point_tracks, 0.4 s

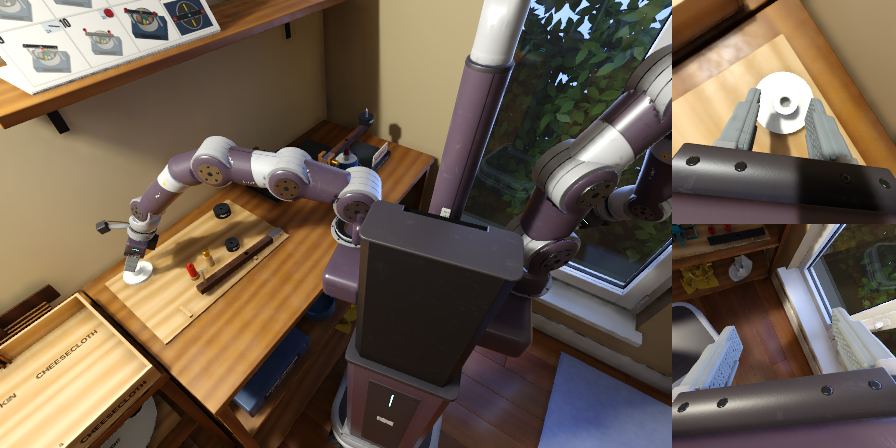R 576 -35 858, -13 4 99, 72 -69 12, 94. L -597 106 983, -51 66 54, -18 -70 69, 48. Base. Camera 848, -2 -70 -71
0: (603.1, 204.9, 0.740)
1: (545.6, 224.6, 0.851)
2: (573.7, 194.2, 0.865)
10: (139.6, 232.5, 0.918)
11: (134.2, 250.2, 1.006)
12: (128.8, 268.2, 0.960)
base: (0.000, 0.000, 0.000)

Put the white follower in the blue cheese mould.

0: (603.1, 204.9, 0.740)
1: (545.5, 224.6, 0.851)
2: (573.7, 194.2, 0.865)
10: (141.2, 238.4, 0.938)
11: (135.6, 255.4, 1.026)
12: (130.2, 273.1, 0.980)
base: (0.000, 0.000, -0.001)
